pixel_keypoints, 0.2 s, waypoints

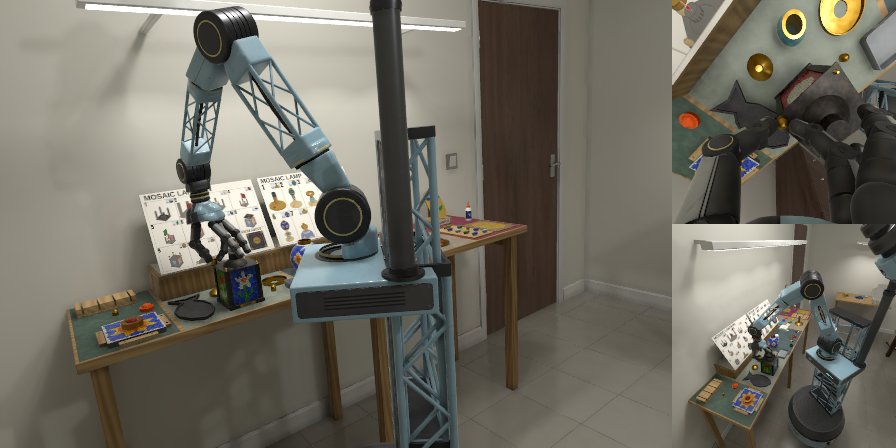R -391 100 1421, 17 97 18, 96 -13 -25, 14, tips 0 -21 177, 30 102 172, 0 17 178, -30 107 170. Base. Camera 502, -9 -98 -20

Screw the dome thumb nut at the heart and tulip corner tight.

R368490496371546493384541505t500499500i500500500m500502500r500500500 B500500500
